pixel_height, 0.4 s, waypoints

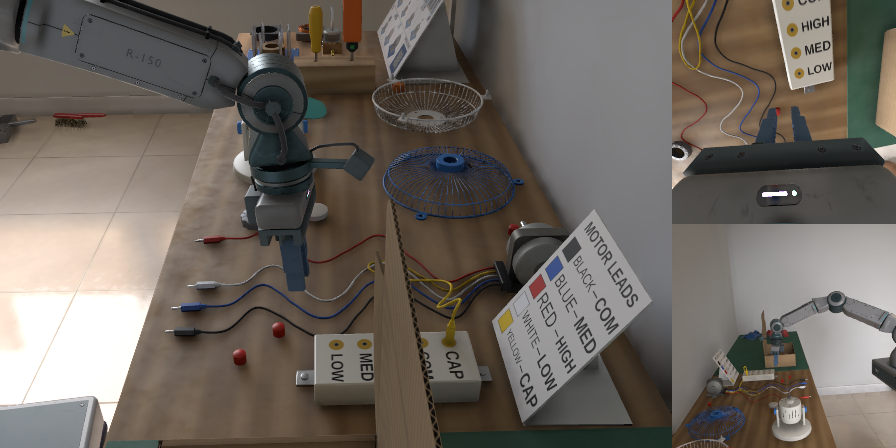R -49 477 632, 9 99 -6, -11 -5 -99, 20. Camera 589, 0 54 84, 100 1 0

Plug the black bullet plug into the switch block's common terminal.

R226282088506495553500
